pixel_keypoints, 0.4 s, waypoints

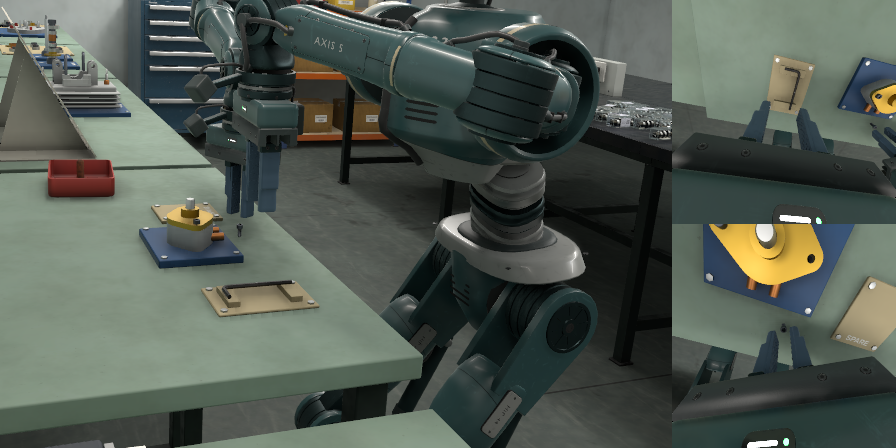R -146 -25 1333, -7 96 28, -81 -22 54, 18. L -91 -33 1054, -6 96 29, -37 -29 88, 38. Base. Camera 417, 7 -96 -29

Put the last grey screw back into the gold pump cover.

R407377503413497504395488504 L428310500 B500500500
